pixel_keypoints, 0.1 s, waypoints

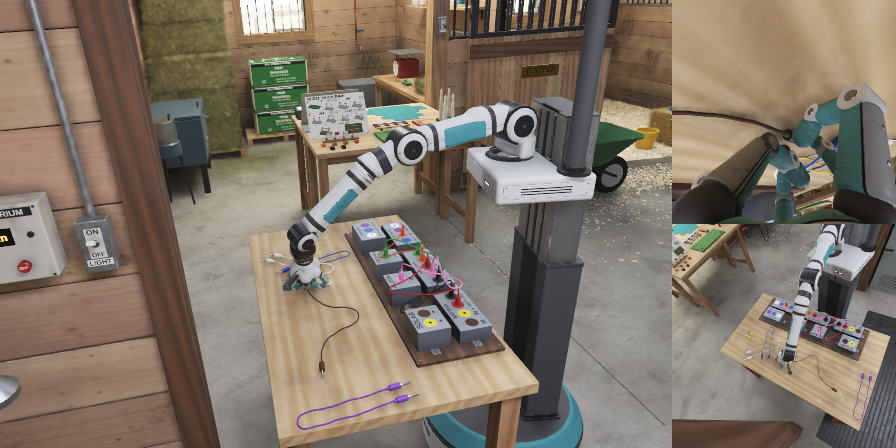R -96 215 1663, 2 70 71, -10 -71 70, 48, tips 0 28 100, 26 -8 108, 21 28 147, -20 27 146, -25 -9 108. Base. Camera 891, -5 -91 -42

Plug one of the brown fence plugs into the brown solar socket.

R468561501471606503470585498t500500499i500500500m499499501r501499501l500500500 B500500500
